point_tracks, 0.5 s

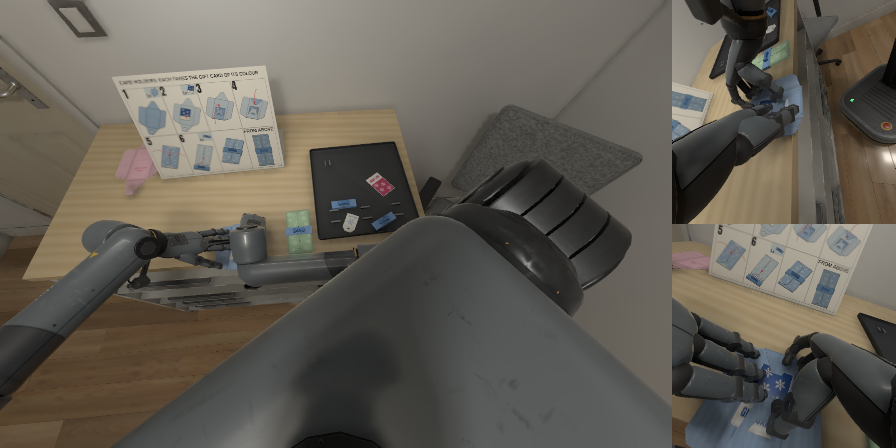R -268 43 721, -34 49 80, 1 -85 52, 33, tips 17 13 111, 27 80 112, 6 44 75, -13 40 66. L -383 107 667, -22 55 80, -77 41 -49, 46, tips 71 -87 87, 34 -146 93, 6 -154 101, -22 -148 93. Base. Camera 1529, 0 -45 -89
0: (247.9, 217.0, 0.625)
1: (244.2, 245.3, 0.707)
2: (247.7, 229.9, 0.735)
3: (0.017, 0.013, 0.111)
4: (0.027, 0.080, 0.112)
5: (0.006, 0.044, 0.075)
6: (-0.013, 0.040, 0.066)
10: (185.0, 240.0, 0.570)
11: (184.6, 267.3, 0.650)
12: (209.6, 255.7, 0.683)
13: (0.071, -0.087, 0.087)
14: (0.034, -0.146, 0.093)
15: (0.006, -0.154, 0.101)
16: (-0.022, -0.148, 0.093)
base: (0.000, 0.000, 0.000)

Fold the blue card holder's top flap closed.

0: (248.1, 217.5, 0.628)
1: (244.5, 245.9, 0.709)
2: (248.1, 230.3, 0.738)
4: (0.027, 0.082, 0.114)
5: (0.006, 0.044, 0.074)
10: (187.1, 240.0, 0.581)
11: (186.3, 266.8, 0.662)
12: (211.2, 255.5, 0.694)
15: (0.006, -0.157, 0.097)
16: (-0.022, -0.147, 0.093)
